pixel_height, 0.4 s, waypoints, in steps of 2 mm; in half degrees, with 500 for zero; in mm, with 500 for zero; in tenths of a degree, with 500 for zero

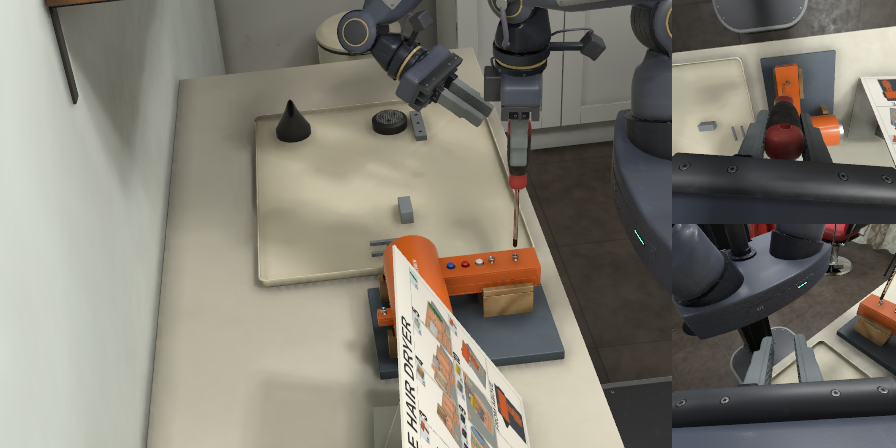R 143 871 1485, 76 44 -49, -54 0 -84, 22. L 169 786 1241, -2 100 1, -12 0 -99, 31. Base. Camera 1810, -5 58 81, 100 9 0

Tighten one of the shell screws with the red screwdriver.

R479112469500500500500 L516150512500446497469 B500501500
